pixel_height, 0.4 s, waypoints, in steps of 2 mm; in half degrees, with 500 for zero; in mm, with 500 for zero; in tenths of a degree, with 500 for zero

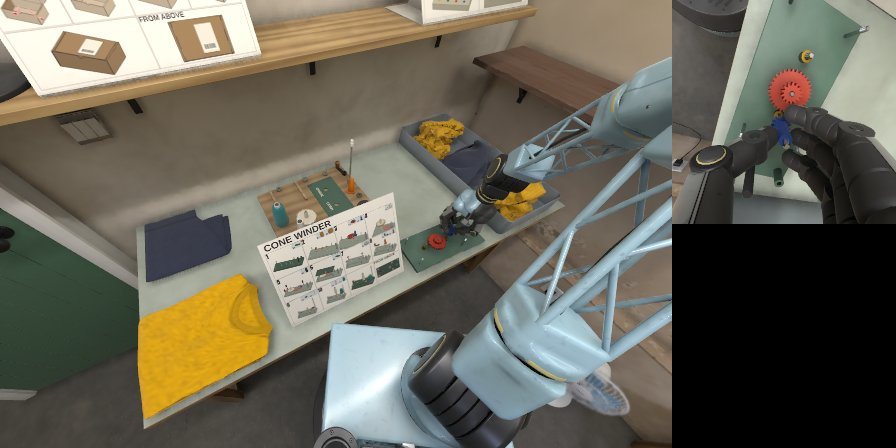R 416 715 514, -11 99 10, -70 -15 69, 11, tips 0 -18 176, 30 9 176, 0 16 178, -30 9 176. Base. Camera 1595, 0 81 59, 100 0 0

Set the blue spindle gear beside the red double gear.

R452228433500500500489t500506497i500500500m500490497r500500500 B500500500
